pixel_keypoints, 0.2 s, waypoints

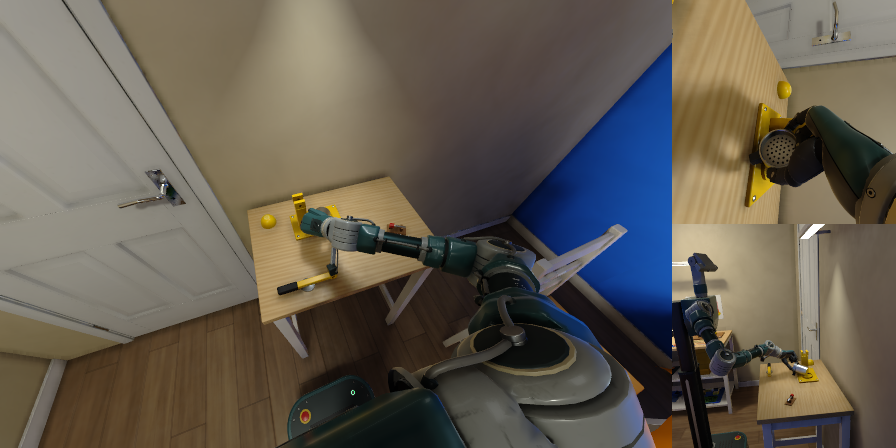R -60 7 747, 9 -6 99, -97 -21 8, 40, tips 15 9 124, 15 84 125, 7 44 63, -10 41 57, -21 41 52. Camera 651, 0 -62 -78

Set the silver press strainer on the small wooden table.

R478500498490501501477499497t501523497i502477497m500501499r499501500l500501499
